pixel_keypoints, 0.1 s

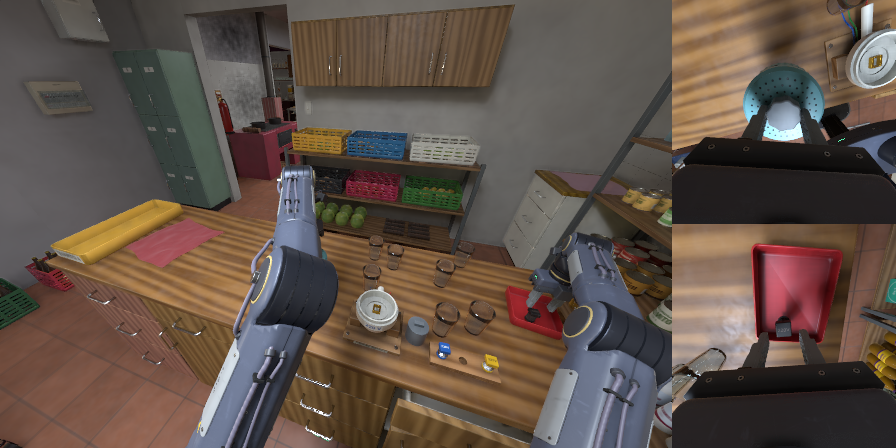R 622 245 680, 2 82 57, 95 16 -26, 44. L -88 83 657, 1 84 54, 76 34 -55, 46. Base. Camera 665, 0 -84 -54

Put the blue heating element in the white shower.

R728564459692604463718612462 L466488500476547504463535496 B500500500
